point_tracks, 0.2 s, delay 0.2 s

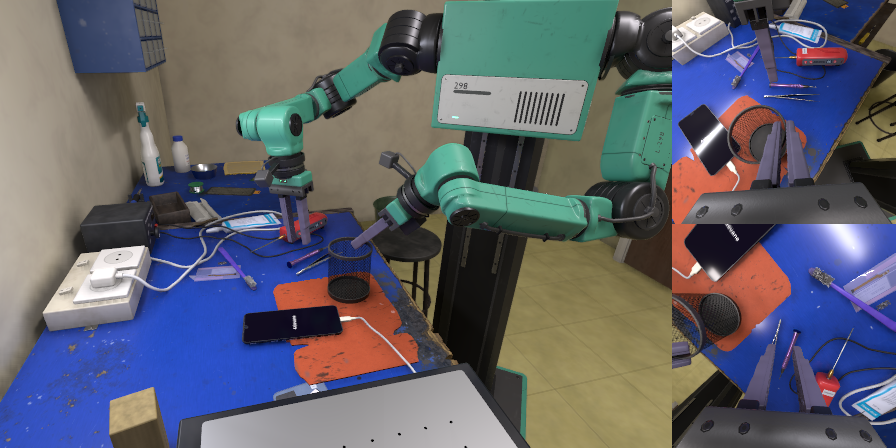R -77 26 821, 10 91 40, -86 -12 50, 25. L 46 32 756, -58 49 65, 55 -36 76, 6. Camera 451, 1 -90 -43
0: (289.1, 180.3, 0.772)
1: (306.7, 237.3, 0.809)
2: (289.0, 234.3, 0.832)
10: (402.6, 207.1, 0.678)
11: (362.7, 237.3, 0.766)
12: (355.8, 242.7, 0.746)

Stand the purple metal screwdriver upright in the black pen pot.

0: (281.2, 197.6, 0.768)
1: (300.1, 250.5, 0.820)
2: (284.7, 244.2, 0.846)
10: (402.5, 207.2, 0.678)
11: (361.8, 237.9, 0.764)
12: (356.5, 242.0, 0.749)
